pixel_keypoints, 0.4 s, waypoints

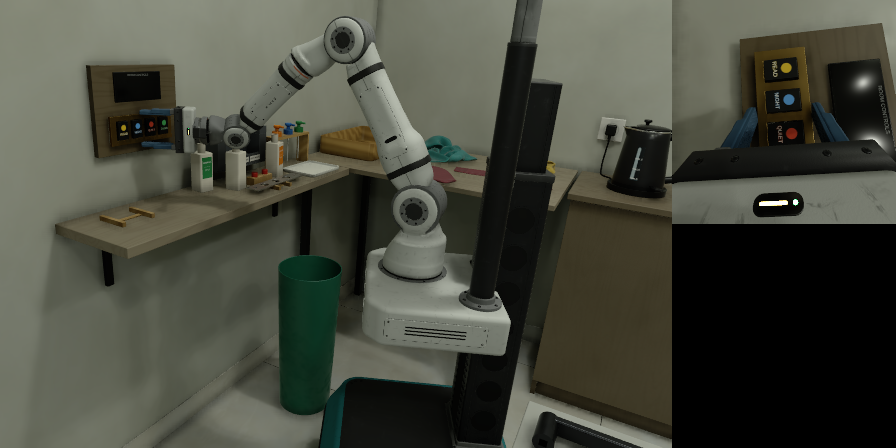R -474 -239 1315, -99 -2 -10, 5 -95 -32, 69. Base. Camera 1231, 6 -94 -33

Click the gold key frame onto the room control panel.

R357358504309379502307331505
